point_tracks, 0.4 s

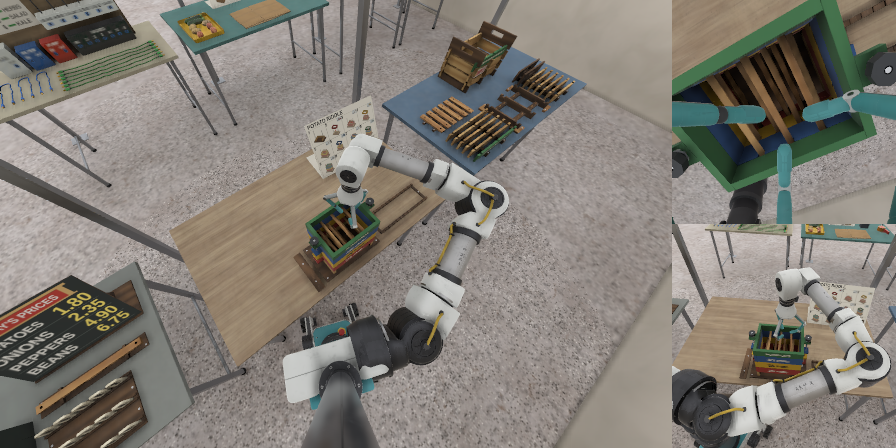R 47 -28 866, 1 43 90, 95 28 -14, 41, tips 0 -26 168, 23 13 168, -23 14 167. Base. Camera 1054, 0 -44 -90
0: (348.5, 199.2, 0.758)
1: (339.6, 213.5, 0.870)
2: (354.6, 217.8, 0.862)
3: (0.000, -0.026, 0.168)
4: (0.023, 0.013, 0.168)
5: (-0.023, 0.014, 0.167)
base: (0.000, 0.000, 0.000)

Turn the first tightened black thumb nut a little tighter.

0: (339.7, 205.0, 0.746)
1: (332.5, 224.8, 0.847)
2: (345.9, 217.0, 0.861)
4: (0.024, 0.013, 0.168)
5: (-0.023, 0.014, 0.168)
